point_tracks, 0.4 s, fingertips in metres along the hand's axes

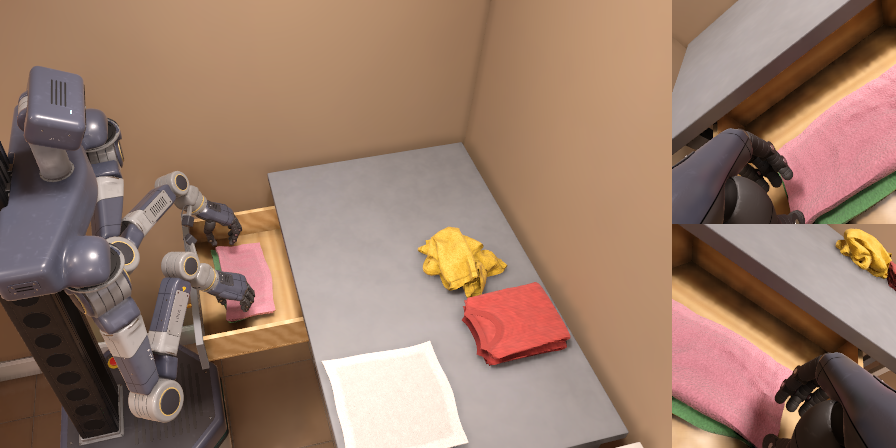R -269 196 1747, -8 61 79, 97 -14 20, 32, tips 15 23 125, 21 71 126, 4 70 125, -13 70 122, -28 73 109. L -318 47 1889, -4 73 68, -97 13 -20, 32, tips 15 -23 125, 21 -70 125, 4 -70 125, -13 -71 122, -27 -73 109. Base. Camera 2180, 0 -68 -73
0: (229.7, 272.9, 1.653)
1: (221.7, 300.0, 1.742)
2: (241.7, 296.9, 1.752)
3 thumb: (0.015, 0.023, 0.125)
4 index: (0.021, 0.071, 0.126)
5 middle: (0.004, 0.070, 0.125)
6 ring: (-0.013, 0.070, 0.122)
7 little: (-0.028, 0.073, 0.109)
10: (218.5, 208.1, 1.807)
11: (212.6, 241.1, 1.884)
12: (231.1, 238.6, 1.894)
13 thumb: (0.015, -0.023, 0.125)
14 index: (0.021, -0.070, 0.125)
15 middle: (0.004, -0.070, 0.125)
16 ring: (-0.013, -0.071, 0.122)
17 little: (-0.027, -0.073, 0.109)
base: (0.000, 0.000, 0.000)

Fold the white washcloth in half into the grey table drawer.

0: (242.0, 261.4, 1.606)
1: (234.3, 290.0, 1.696)
2: (254.7, 286.6, 1.705)
6 ring: (-0.013, 0.071, 0.122)
7 little: (-0.027, 0.073, 0.109)
10: (229.3, 195.9, 1.760)
11: (223.8, 230.3, 1.838)
12: (242.7, 227.4, 1.847)
